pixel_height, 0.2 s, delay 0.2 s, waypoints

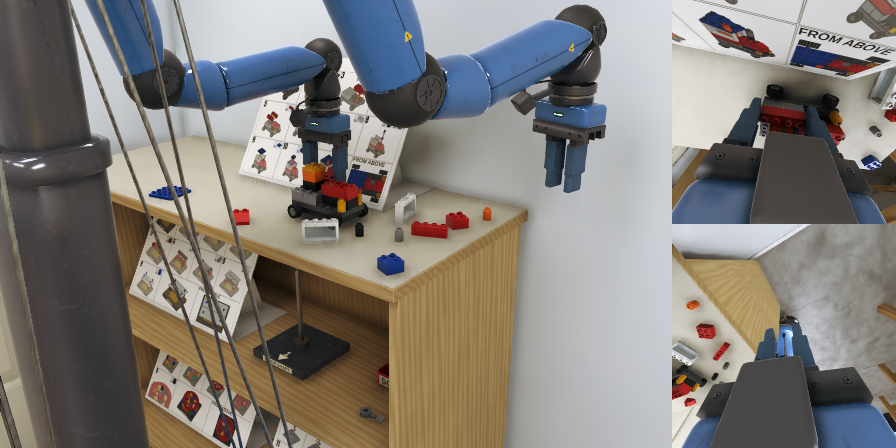R 343 326 997, 0 100 0, 56 0 -83, 24. L -31 388 1262, 0 100 0, 76 0 -65, 62. Base. Camera 458, -1 36 93, 100 3 0

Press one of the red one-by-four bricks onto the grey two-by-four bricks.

R562180132500500500500 L324176068500500499490 B500500500
